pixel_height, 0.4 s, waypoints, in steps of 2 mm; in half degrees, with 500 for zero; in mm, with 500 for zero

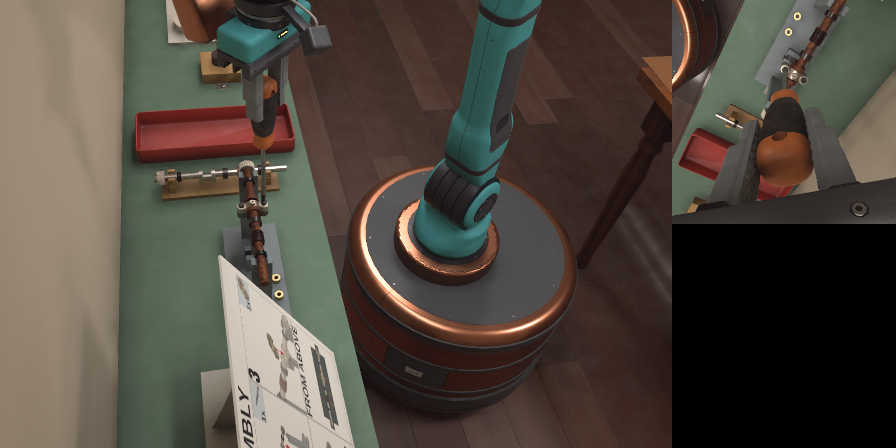R -47 505 633, 0 100 0, -57 0 -82, 31. Camera 1684, 6 75 66, 100 -8 0

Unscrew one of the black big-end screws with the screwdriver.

R264100589500384500469
